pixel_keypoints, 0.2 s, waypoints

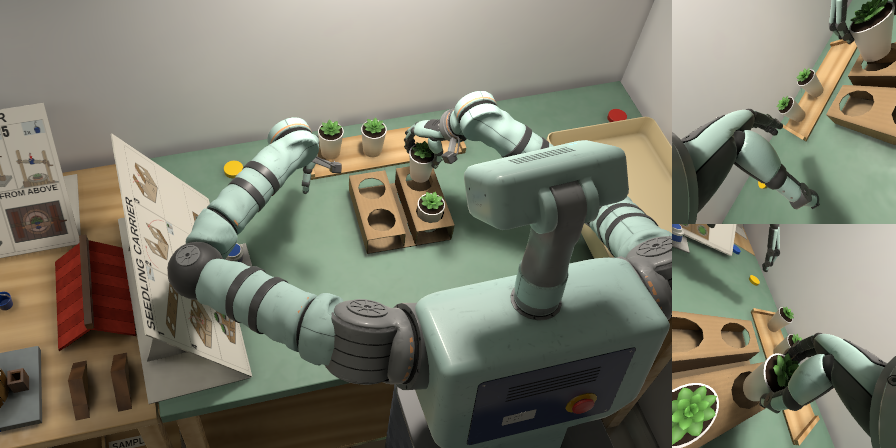R 178 -140 1626, -1 59 81, -74 -55 39, 48, tips 13 9 105, 18 70 106, 3 69 105. L -53 -109 1579, -2 60 80, -12 79 -60, 81, tips 13 13 101, 18 -92 103, 4 -92 104. Base. Camera 1363, 1 -59 -81

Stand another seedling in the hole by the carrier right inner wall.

R591349513594418514575398510t500508500i500495500m500497500 L472354500t500500500i500500500m500501500 B500500500
